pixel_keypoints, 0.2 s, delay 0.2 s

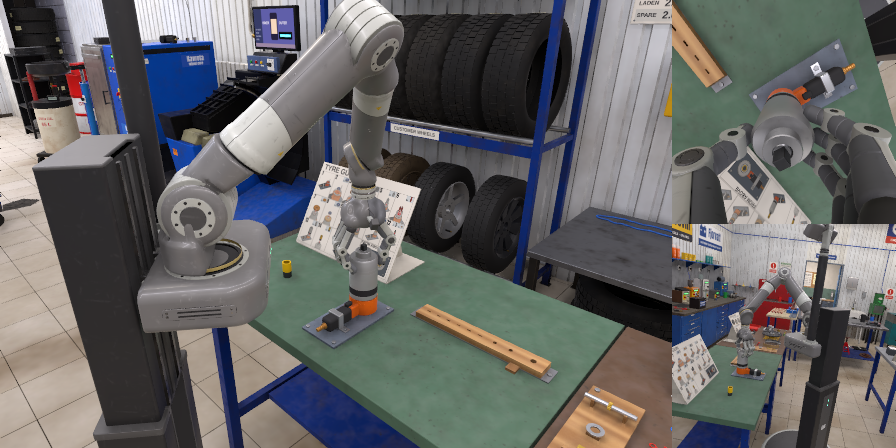R 70 91 1250, 1 92 40, -98 9 -16, 69, tips 0 -49 175, 30 32 178, 0 44 178, -30 32 178. Base. Camera 752, -2 -91 -40

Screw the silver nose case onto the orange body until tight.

R526487501539553487512548515t500519497i500489498m500490499r500490498 B500500500
